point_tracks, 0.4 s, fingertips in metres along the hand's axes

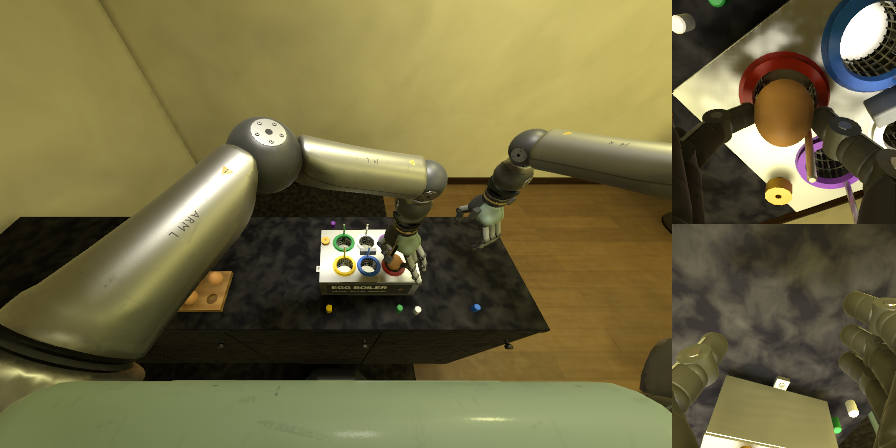R 428 26 721, 2 62 78, 42 71 -57, 77, tips 0 -49 145, 23 46 147, 0 46 147, -23 47 146. L 175 104 662, 4 65 76, -78 -46 43, 34, tips 0 27 145, 23 -85 143, 0 -25 146, -23 -77 145. Base. Head 0 52. Camera 1612, 0 -62 -79
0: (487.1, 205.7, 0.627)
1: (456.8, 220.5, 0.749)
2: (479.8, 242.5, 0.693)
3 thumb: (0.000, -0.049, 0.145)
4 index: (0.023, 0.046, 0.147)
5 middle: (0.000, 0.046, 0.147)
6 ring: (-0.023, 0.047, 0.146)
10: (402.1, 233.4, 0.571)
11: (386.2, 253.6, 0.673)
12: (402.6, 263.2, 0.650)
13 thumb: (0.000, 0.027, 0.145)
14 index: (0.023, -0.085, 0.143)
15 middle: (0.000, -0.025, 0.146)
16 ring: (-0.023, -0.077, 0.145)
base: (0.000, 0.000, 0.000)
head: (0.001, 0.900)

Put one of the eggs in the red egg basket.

0: (487.2, 205.8, 0.626)
1: (456.8, 220.5, 0.748)
2: (480.1, 242.6, 0.693)
4 index: (0.023, 0.047, 0.147)
5 middle: (0.000, 0.047, 0.147)
6 ring: (-0.023, 0.047, 0.147)
10: (401.0, 235.3, 0.577)
11: (387.7, 256.2, 0.677)
12: (399.5, 263.1, 0.661)
13 thumb: (0.000, 0.018, 0.143)
14 index: (0.023, -0.089, 0.140)
15 middle: (0.000, -0.012, 0.142)
16 ring: (-0.023, -0.078, 0.145)
head: (-0.001, 0.900)
